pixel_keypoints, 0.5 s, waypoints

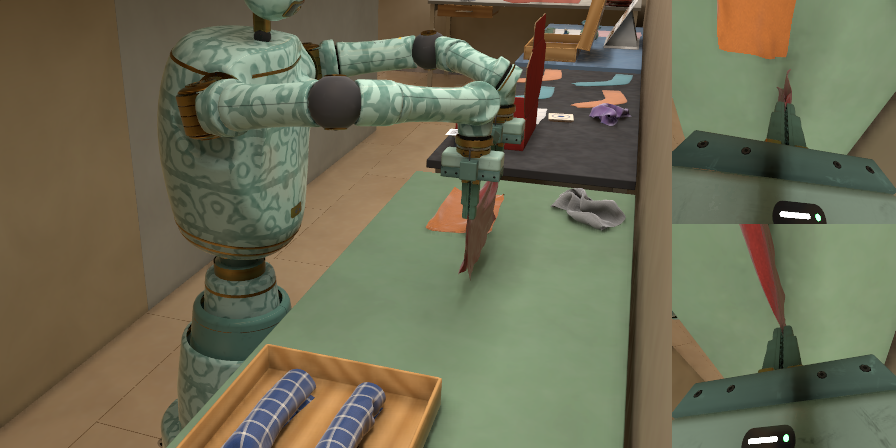R 258 -23 1471, 0 93 37, 94 12 -33, 2. L 355 -119 1705, 0 93 38, 93 13 -34, 2. Base. Camera 1512, 0 -93 -38

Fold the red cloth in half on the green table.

R633397486625486486633488488 L659346488658425490651424488 B500500500
